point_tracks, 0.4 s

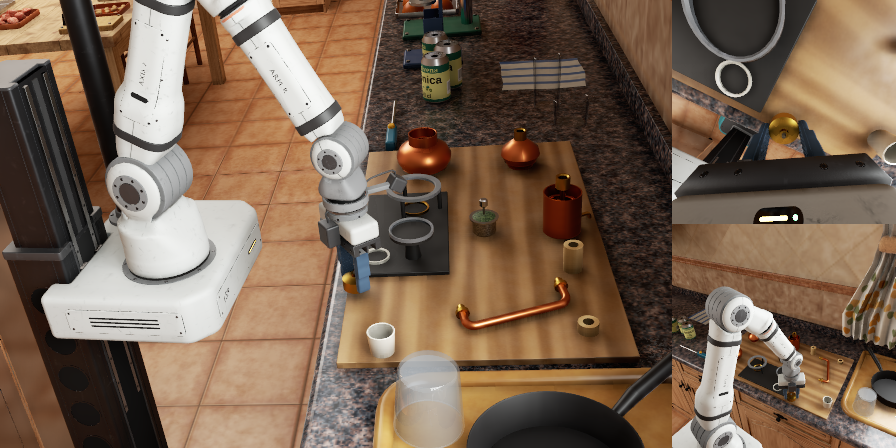R 31 84 1343, 11 86 50, 47 40 -79, 41. Camera 784, -11 -86 -50
0: (346.2, 210.8, 1.282)
1: (345.1, 267.4, 1.367)
2: (363.6, 284.6, 1.319)

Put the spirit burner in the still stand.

0: (355.1, 156.9, 1.288)
1: (355.8, 216.9, 1.371)
2: (370.3, 231.7, 1.326)
